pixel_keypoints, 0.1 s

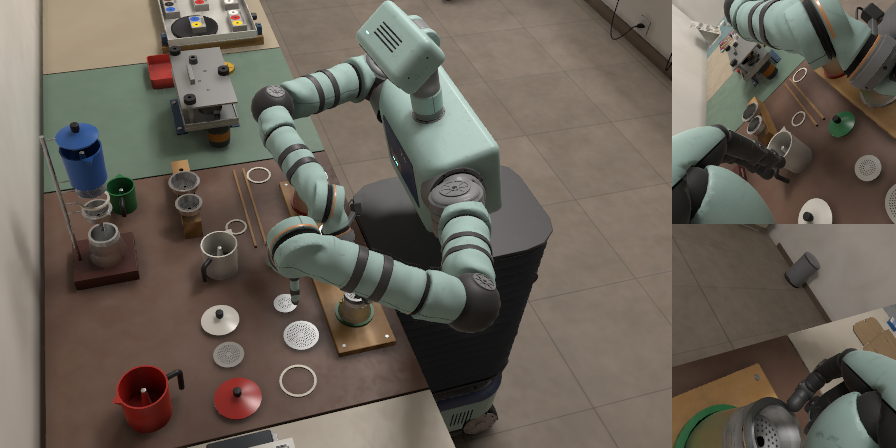R 41 139 1422, -4 72 70, 59 58 -56, 24, tips 13 15 91, 13 64 91, 5 38 53. L -86 91 1210, -4 71 70, 36 67 -65, 81, tips 13 10 103, 18 -88 105, 3 -89 105. Base. Camera 1177, 4 -71 -70

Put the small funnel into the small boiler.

R522543503515597500523611506t501509498i501490497m500500501 L448503500t500499500i500499500m500500500 B500500500
